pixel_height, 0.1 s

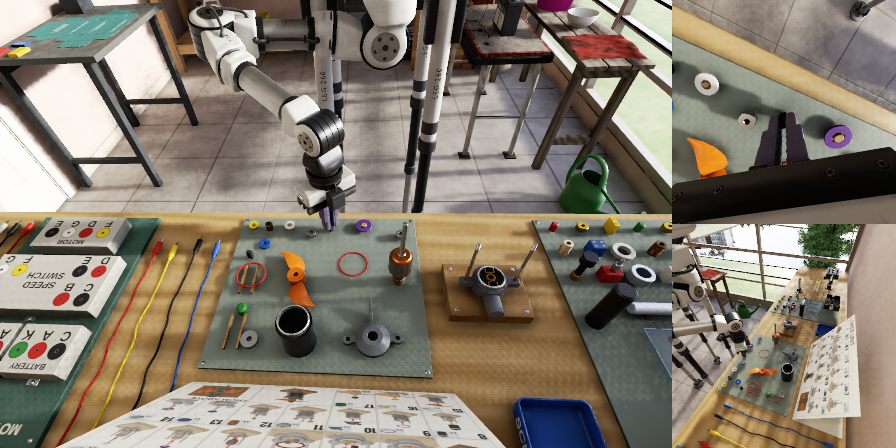R -46 556 511, 0 100 0, 83 0 56, 7. Base. Camera 582, -4 74 67, 100 6 0

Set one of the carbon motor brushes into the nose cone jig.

R329218038500500500497 B500500500
